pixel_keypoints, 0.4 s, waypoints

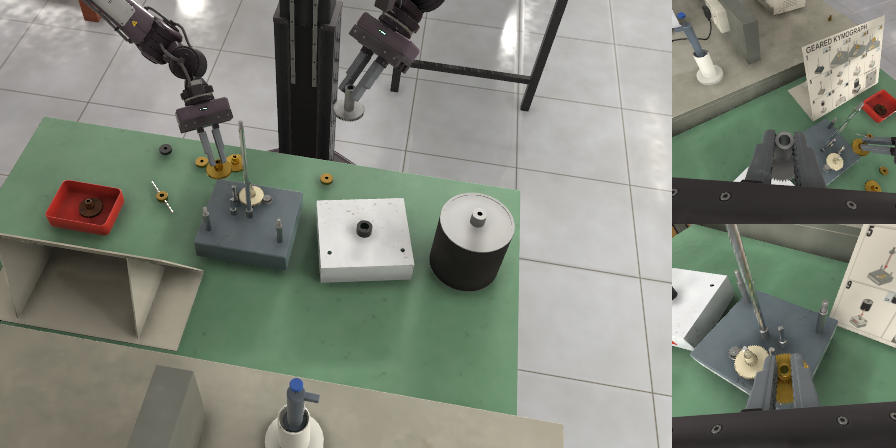R -253 -138 1477, 28 96 9, -92 29 -26, 13. L 27 -232 1194, -58 80 18, -69 -60 41, 17. Base. Camera 2025, 4 -60 -80

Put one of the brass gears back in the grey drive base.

R378338487400419487391423489 L555211500511294497519303503 B500500500
